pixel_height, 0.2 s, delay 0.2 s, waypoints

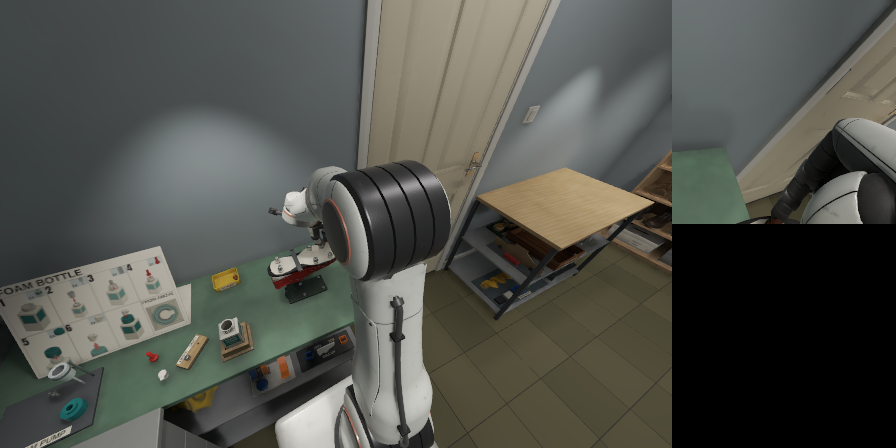R -46 622 637, 4 100 4, 42 -5 90, 2, tips 22 49 177, 23 81 179, 9 64 89, -14 61 80, -31 60 72. Base. Camera 835, 0 65 76, 100 0 0

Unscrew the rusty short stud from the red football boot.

R323239219502516501505t500497500i500504500m500500500r500499500l501499501 B500500500
